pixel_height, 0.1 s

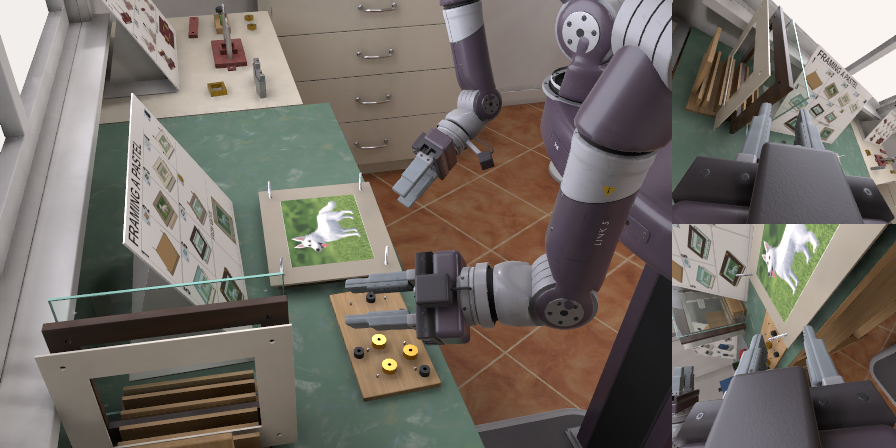R 131 693 973, -63 54 -55, 26 82 51, 44. L 30 535 533, -93 30 21, 2 -53 85, 30. Base. Camera 792, 0 62 79, 100 -1 0

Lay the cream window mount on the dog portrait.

R402194102520492491500 L348313243483493503500 B500500500
